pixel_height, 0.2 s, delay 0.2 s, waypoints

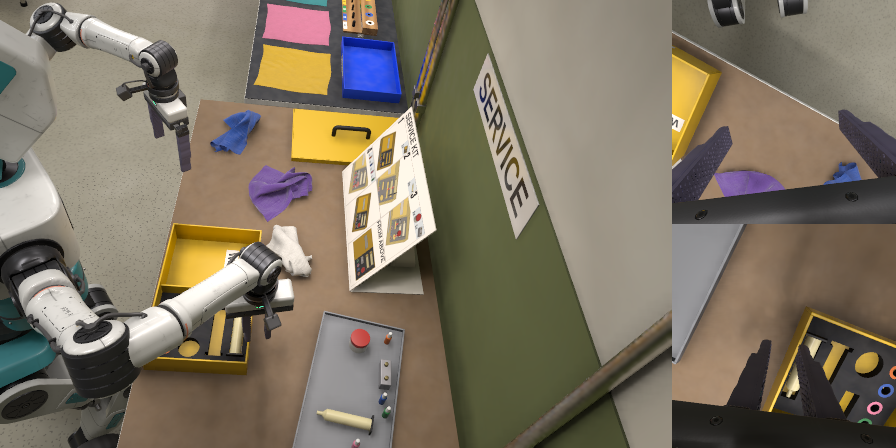R -33 1032 534, 0 100 0, -98 0 -22, 31. L -286 947 977, 0 100 0, -62 0 79, 128. Base. Camera 1131, 10 77 63, 99 -13 0

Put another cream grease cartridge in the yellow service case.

R278348097500469500501 L171148184 B500500500
